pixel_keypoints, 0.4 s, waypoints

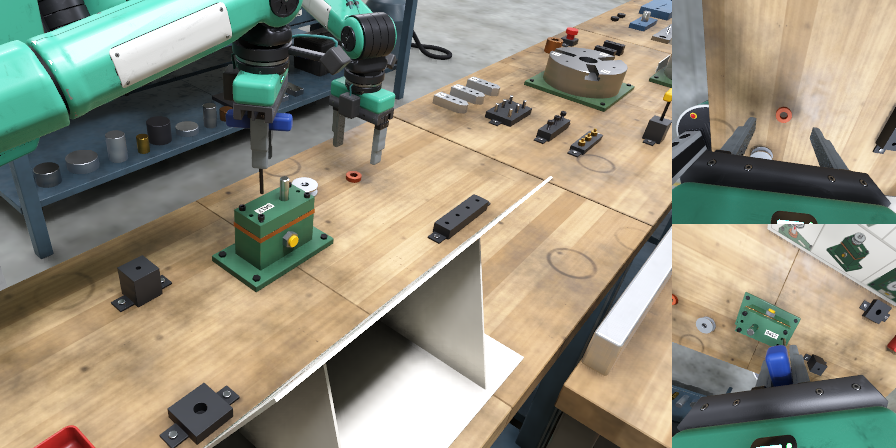R -97 -92 768, -7 81 58, -9 58 -81, 17. L 39 -141 1083, -7 81 58, 75 43 -51, 80. Camera 580, 7 -81 -58

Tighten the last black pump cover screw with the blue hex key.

R425264498425390489424401507 L526294500
